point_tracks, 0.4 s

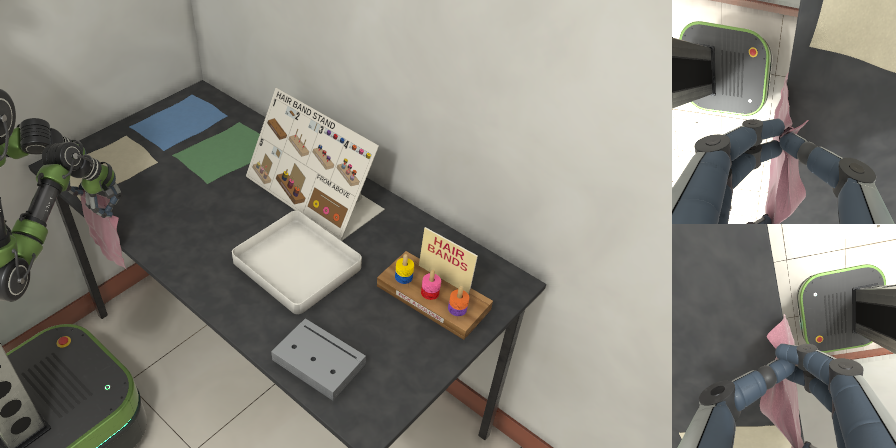R -632 -36 1948, 0 73 68, -74 46 -49, 0, tips 0 1 138, 12 1 143, -12 6 145. L -733 -102 2015, 0 72 69, 64 -53 55, 0, tips 0 5 140, 12 -8 144, -12 -8 144. Base. Camera 2214, 0 -73 -69
0: (97.0, 176.4, 1.866)
1: (110.3, 208.3, 1.953)
2: (103.8, 211.6, 1.943)
3: (0.000, 0.001, 0.138)
4: (0.012, 0.001, 0.143)
5: (-0.012, 0.006, 0.145)
10: (68.4, 154.1, 1.933)
11: (82.4, 185.5, 2.021)
12: (76.5, 189.0, 2.010)
13: (0.000, 0.005, 0.140)
14: (0.012, -0.008, 0.144)
15: (-0.012, -0.008, 0.144)
base: (0.000, 0.000, 0.000)

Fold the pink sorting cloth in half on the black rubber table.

0: (116.6, 175.5, 1.913)
1: (128.9, 206.7, 2.000)
2: (122.6, 209.8, 1.990)
3: (0.000, 0.022, 0.123)
4: (0.012, -0.018, 0.132)
5: (-0.012, -0.018, 0.130)
10: (87.9, 153.9, 1.982)
11: (100.7, 184.7, 2.070)
12: (95.0, 188.0, 2.059)
13: (0.000, -0.019, 0.124)
14: (0.012, 0.013, 0.132)
15: (-0.012, 0.014, 0.132)
